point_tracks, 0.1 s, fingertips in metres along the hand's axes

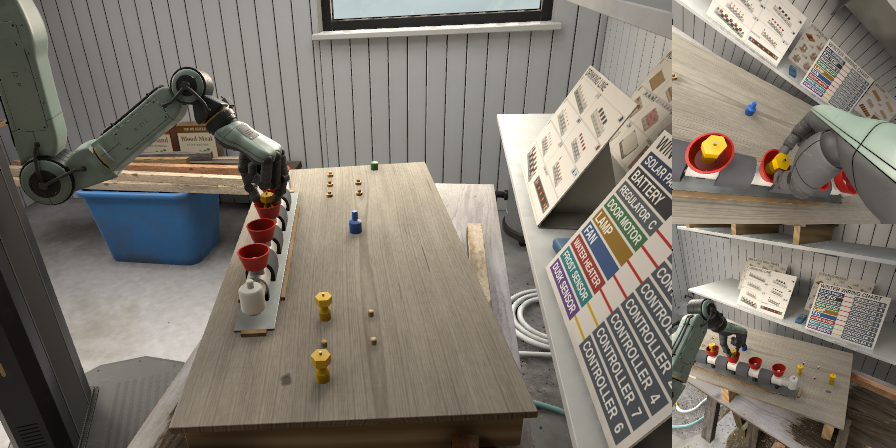R -147 -63 1091, 7 89 44, 94 10 -34, 13, tips 13 33 148, 22 77 150, 8 54 76, -14 52 67. Base. Camera 1264, -7 -90 -44
0: (258.5, 138.8, 1.038)
1: (259.0, 192.9, 1.096)
2: (272.9, 194.1, 1.085)
3 thumb: (0.013, 0.033, 0.148)
4 index: (0.022, 0.077, 0.150)
5 middle: (0.008, 0.054, 0.076)
6 ring: (-0.014, 0.052, 0.067)
base: (0.000, 0.000, 0.000)

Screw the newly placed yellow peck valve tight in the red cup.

0: (258.3, 138.7, 1.037)
1: (256.8, 192.6, 1.098)
2: (274.9, 194.2, 1.083)
3 thumb: (0.017, 0.027, 0.148)
4 index: (0.020, 0.086, 0.150)
5 middle: (0.008, 0.053, 0.083)
6 ring: (-0.014, 0.049, 0.075)
